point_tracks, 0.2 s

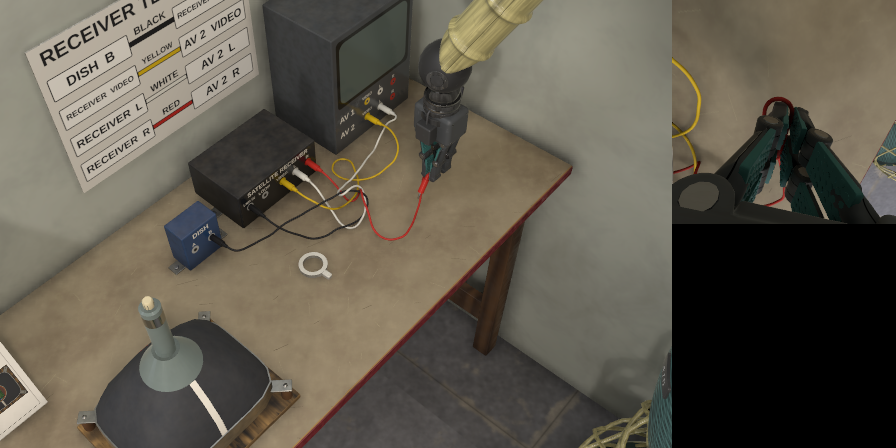R 185 -108 1439, 4 64 76, 71 52 -47, 5. Base. Camera 1119, -3 -64 -77
0: (439.8, 115.9, 1.347)
1: (430.4, 161.4, 1.445)
2: (440.9, 168.0, 1.433)
base: (0.000, 0.000, 0.000)

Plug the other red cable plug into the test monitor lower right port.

0: (450.2, 125.9, 1.341)
1: (440.4, 171.7, 1.437)
2: (449.2, 176.9, 1.428)
